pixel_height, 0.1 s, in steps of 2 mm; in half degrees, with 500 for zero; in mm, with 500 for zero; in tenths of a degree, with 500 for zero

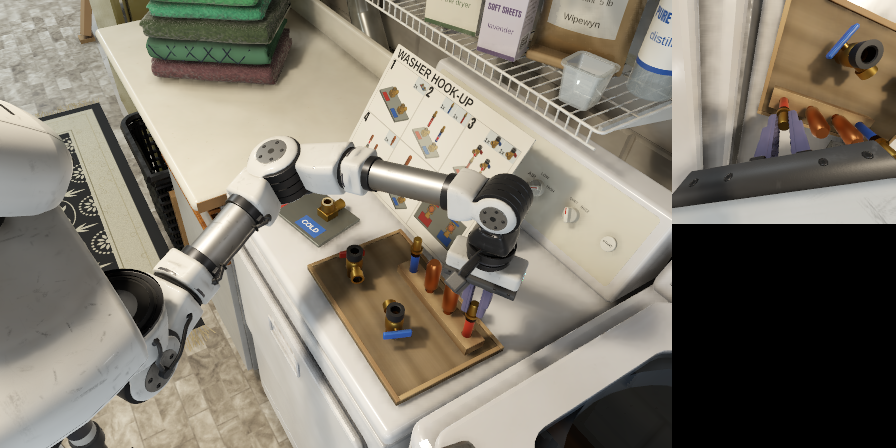R 225 711 539, 1 100 0, -86 1 51, 14. Base. Camera 1730, 0 70 72, 100 0 0

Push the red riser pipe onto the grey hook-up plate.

R475299517500500500486 B500500500
